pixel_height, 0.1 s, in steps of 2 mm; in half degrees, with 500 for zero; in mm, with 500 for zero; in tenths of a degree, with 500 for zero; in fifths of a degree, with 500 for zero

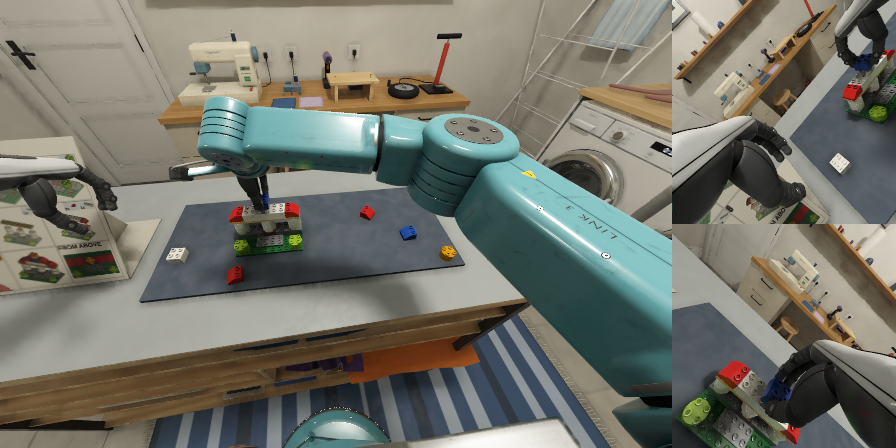R -168 328 381, -1 100 0, -15 0 99, 26, tips 16 26 124, 24 67 125, 7 67 125. L -427 277 279, 0 100 0, -5 0 -100, 42, tips 15 -18 124, 24 -75 125, 6 -76 126. Base. Head -7 47. Camera 1318, 0 73 68, 100 0 0

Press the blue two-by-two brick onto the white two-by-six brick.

R260198495500500500485t503525492i498488496m499487495 L091214521500500500501t500500500i500501500m500500500 E501500
